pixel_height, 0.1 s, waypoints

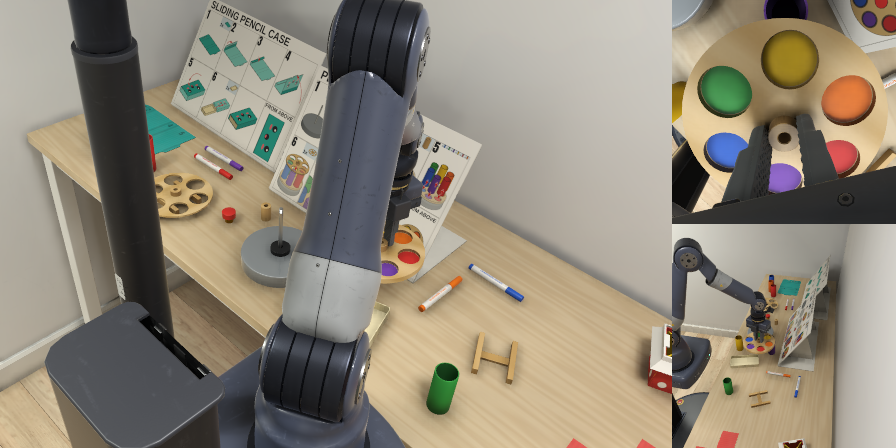R 133 747 876, 0 100 -1, 86 1 51, 23. Base. Camera 907, 5 63 77, 100 -7 0

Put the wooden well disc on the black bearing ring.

R330210180500524500489 B500500500
